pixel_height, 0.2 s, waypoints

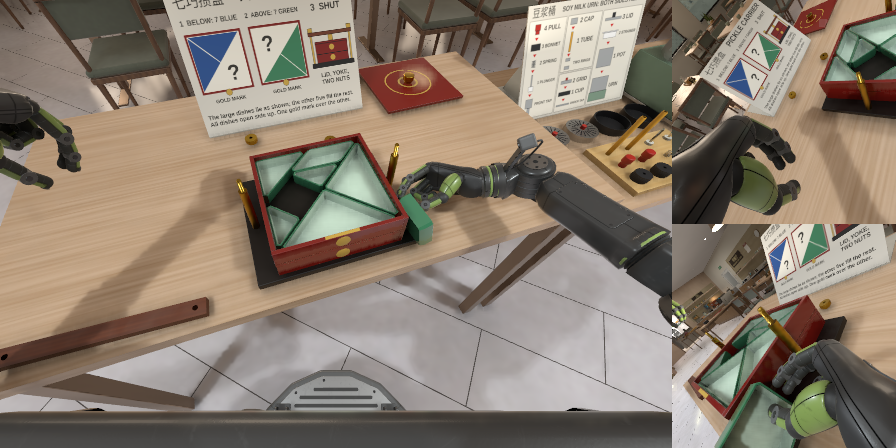R 141 438 356, -78 29 -56, -57 4 82, 18, tips 15 30 124, 24 64 126, 6 64 125, -10 40 66, -21 39 60. L -367 274 277, 0 100 0, -37 0 -93, 19, tips 15 -30 124, 24 -64 125, 7 -64 126, -10 -40 66, -22 -39 60. Base. Head 0 55. Camera 498, 0 82 57, 100 0 0

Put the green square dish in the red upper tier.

R408201060500500500490t500505500i500494500m500495500r500500500l500500500 L053169224500500500499t500500500i500500500m500499500r500500500l501500500 B500500500
